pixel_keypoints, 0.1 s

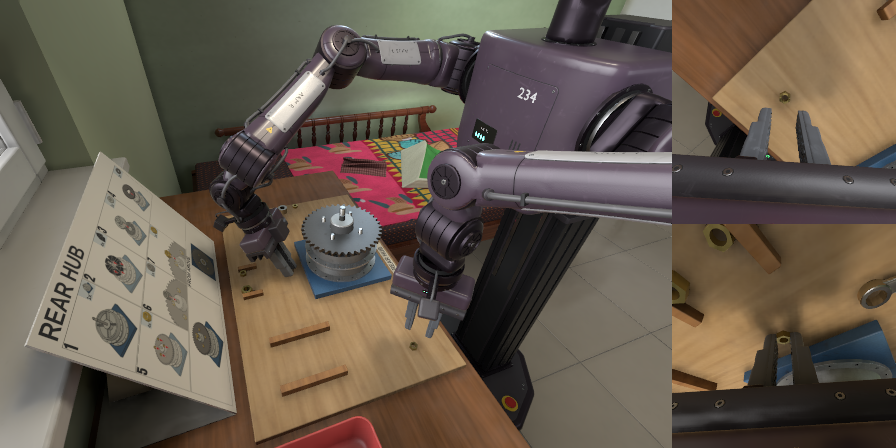R -102 94 729, 42 77 48, 20 -60 78, 12. L 141 169 569, -2 79 62, -90 -29 33, 24. Base. Camera 552, 2 -79 -61

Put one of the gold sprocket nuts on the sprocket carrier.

R422499501450569504454557497 L597575500 B500500500
